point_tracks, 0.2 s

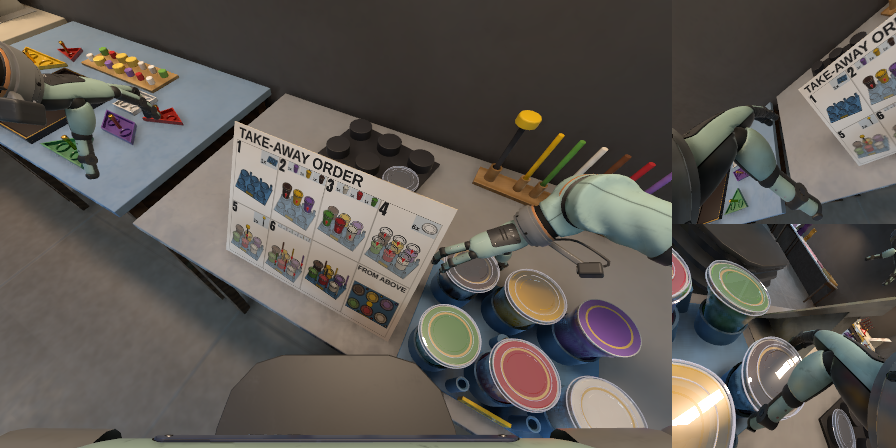R 247 79 508, -2 56 83, -100 -1 -2, 81, tips 13 -17 100, 19 90 101, 3 102 98. L -294 -113 386, 0 55 83, -24 81 -54, 81, tips 13 24 95, 18 -102 96, 3 -103 97. Base. Head 0 52. Camera 584, 0 -56 -83
0: (502.4, 231.1, 0.408)
1: (495.0, 266.0, 0.509)
2: (441.3, 265.6, 0.507)
3: (0.013, -0.017, 0.100)
4: (0.019, 0.090, 0.101)
5: (0.003, 0.102, 0.098)
10: (53.8, 51.6, 0.286)
11: (102.1, 168.0, 0.359)
12: (148.6, 121.3, 0.413)
13: (0.013, 0.024, 0.095)
14: (0.018, -0.102, 0.096)
15: (0.003, -0.103, 0.097)
base: (0.000, 0.000, 0.000)
head: (0.000, 0.900)

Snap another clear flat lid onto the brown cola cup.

0: (501.3, 232.4, 0.411)
1: (494.1, 266.7, 0.511)
2: (440.7, 266.4, 0.509)
3: (0.014, -0.012, 0.102)
4: (0.019, 0.085, 0.102)
10: (53.8, 51.6, 0.286)
11: (102.0, 168.0, 0.359)
12: (148.5, 121.3, 0.413)
